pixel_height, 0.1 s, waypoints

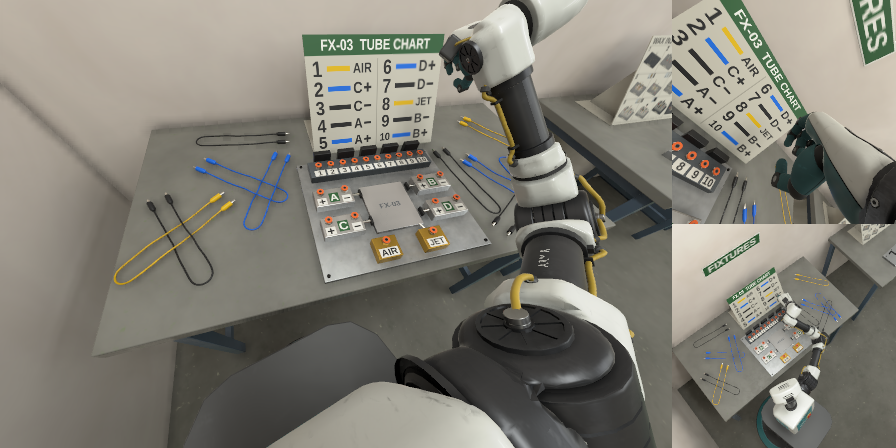R 282 226 546, 29 91 31, -28 -23 93, 10, tips 17 29 107, 18 65 107, 6 43 74, -10 40 66, -22 39 60. Base. Head -27 48. Camera 486, 6 84 55, 100 -8 0

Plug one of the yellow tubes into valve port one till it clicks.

R453080260500500500501t500499500i500501500m500500500r501500500l501499500 B494532522 E501500
